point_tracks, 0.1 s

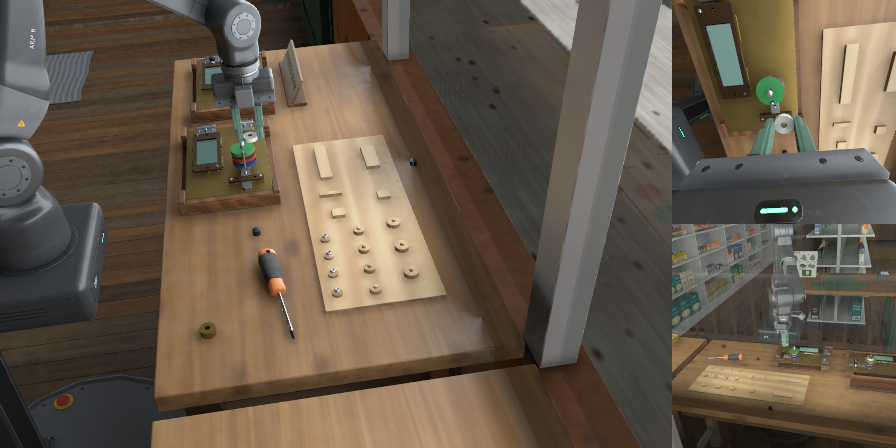R -165 -174 1376, 5 79 61, 99 -13 9, 27. Base. Camera 815, -4 -79 -61
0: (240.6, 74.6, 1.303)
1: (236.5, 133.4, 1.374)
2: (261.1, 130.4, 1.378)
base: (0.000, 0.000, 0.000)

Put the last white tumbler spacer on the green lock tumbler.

0: (232.3, 71.3, 1.330)
1: (230.1, 128.9, 1.402)
2: (251.3, 126.3, 1.406)
